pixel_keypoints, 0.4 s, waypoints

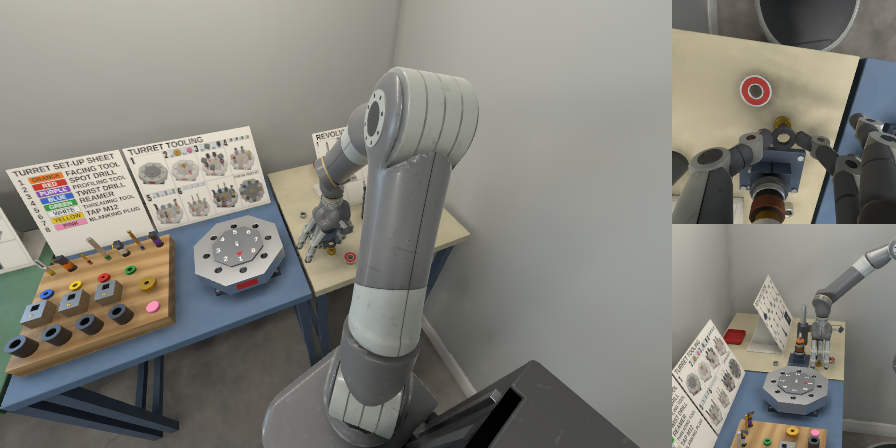R -16 57 879, -3 70 71, -89 30 -34, 28, tips 0 -27 175, 30 94 177, 0 24 178, -30 100 174. Base. Head -37 46. Camera 1585, 0 -69 -72

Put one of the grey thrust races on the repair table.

R495495524499530519490535525t500507498i500501500m500488496r500500500
